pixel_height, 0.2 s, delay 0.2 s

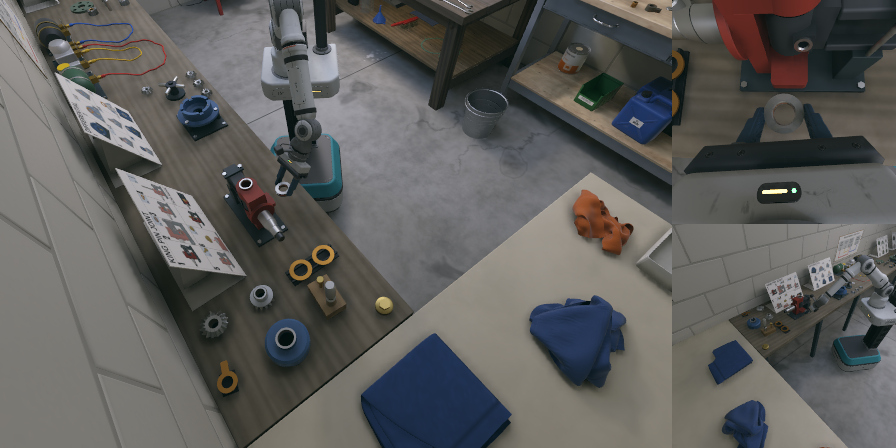R -204 968 788, -44 81 -39, -67 -1 74, 55. Base. Camera 1059, -2 84 55, 100 2 0

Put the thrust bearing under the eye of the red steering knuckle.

R279185105500511500489 B500500500
